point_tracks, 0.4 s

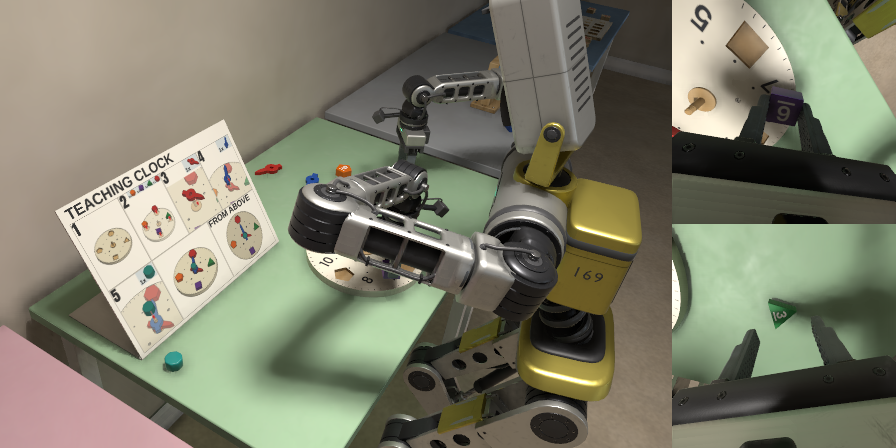R 176 -145 1494, -8 80 60, -11 -60 79, 62. L 116 85 1202, -8 80 59, 6 60 -80, 34. Base. Camera 845, 8 -80 -60
0: (411.1, 124.3, 1.423)
1: (406.9, 175.0, 1.462)
2: (400.5, 158.3, 1.526)
10: (399.4, 217.1, 1.131)
11: (392.9, 273.0, 1.180)
12: (389.3, 255.7, 1.223)
base: (0.000, 0.000, 0.000)

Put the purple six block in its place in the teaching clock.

0: (411.3, 124.4, 1.423)
1: (407.1, 175.1, 1.462)
2: (400.6, 158.4, 1.527)
10: (416.3, 207.6, 1.183)
11: (402.8, 259.0, 1.238)
12: (411.5, 247.0, 1.273)
